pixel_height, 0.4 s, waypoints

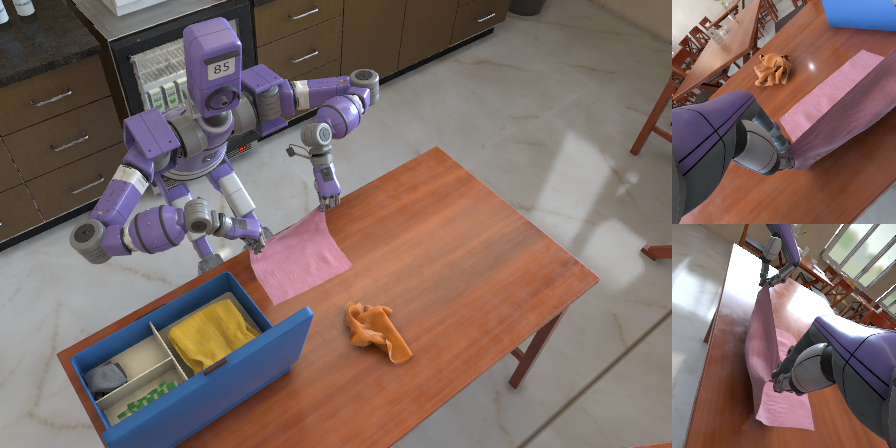R -187 1376 1069, 17 98 4, 96 -18 23, 0, tips 13 41 126, 22 50 126, 3 48 127, -13 47 122. L 9 1375 1219, -1 100 0, -40 0 92, 0, tips 14 -41 125, 22 -50 125, 4 -44 124, -12 -47 121. Base. Camera 1486, 3 77 64, 100 -3 0

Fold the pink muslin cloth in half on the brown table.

R255246110t503516495i498489496m501494497r500500500 L325208110502500501500t502487495i499508497m500501499r500499500 B500500500
